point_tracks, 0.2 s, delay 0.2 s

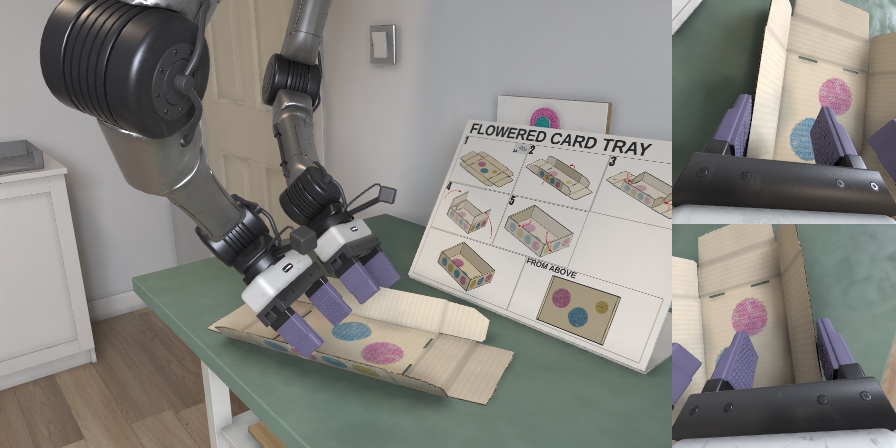R -16 133 762, 69 72 -6, -49 41 -77, 63. L 62 91 888, 59 77 -22, -50 14 -85, 63. Base. Camera 417, -3 -95 -30
0: (259.2, 259.0, 0.770)
1: (338.3, 309.7, 0.794)
2: (305.7, 344.3, 0.730)
10: (328.9, 222.0, 0.915)
11: (363.4, 290.4, 0.853)
12: (387.7, 277.7, 0.924)
base: (0.000, 0.000, 0.000)

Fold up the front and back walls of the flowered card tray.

0: (261.2, 256.8, 0.771)
1: (340.2, 306.6, 0.797)
2: (308.5, 341.7, 0.735)
10: (328.2, 220.6, 0.911)
11: (361.6, 289.4, 0.848)
12: (386.2, 277.7, 0.918)
